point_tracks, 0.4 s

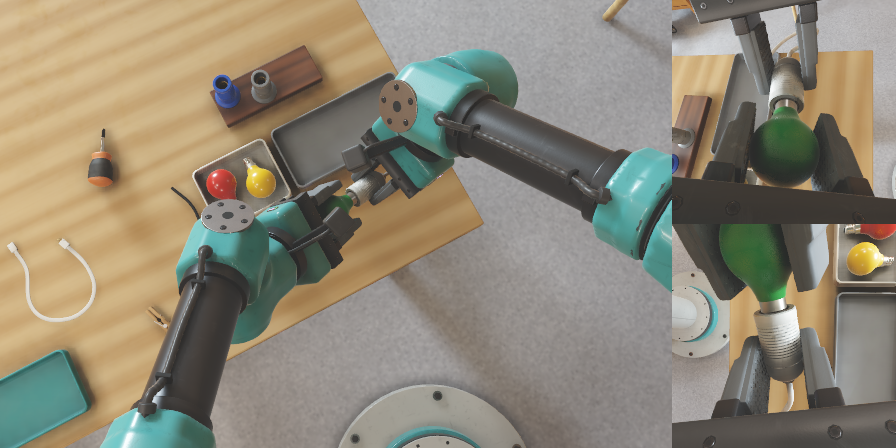R 50 -54 808, -48 45 75, -61 -79 8, 27. L 0 -19 788, 58 -50 64, 46 85 25, 44. Camera 964, 0 -16 -99
0: (429.1, 127.9, 0.717)
1: (385.3, 195.0, 0.806)
2: (362.7, 166.3, 0.810)
10: (273.2, 259.4, 0.711)
11: (346.3, 229.4, 0.796)
12: (323.1, 185.8, 0.780)

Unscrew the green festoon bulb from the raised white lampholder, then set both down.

0: (429.0, 128.1, 0.718)
1: (378.9, 187.0, 0.808)
2: (369.2, 174.7, 0.809)
10: (263.8, 246.7, 0.712)
11: (350.7, 224.1, 0.779)
12: (320.1, 193.2, 0.797)
